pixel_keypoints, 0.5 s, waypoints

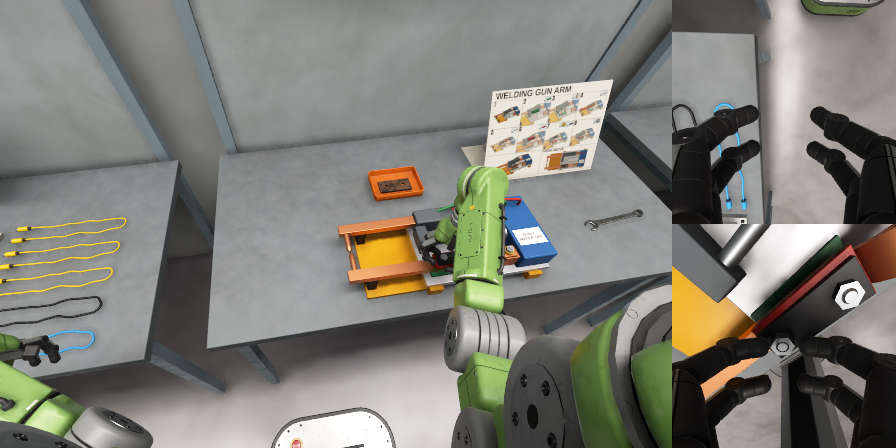R 269 100 814, -9 70 71, 86 42 -30, 23, tips 19 -19 130, 18 20 131, -18 19 131, -18 -19 130. L -567 290 604, 0 58 81, 16 80 -57, 45, tips 19 31 146, 18 -31 146, -18 -31 147, -18 31 146. Base. Head -9 54. Camera 825, 0 -58 -81

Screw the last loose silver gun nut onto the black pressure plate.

R619509499600557491613560504t500502500i500493499m500494499r500507499 L148705500195758497209697503i500499500m500499500r500500500 B500500500
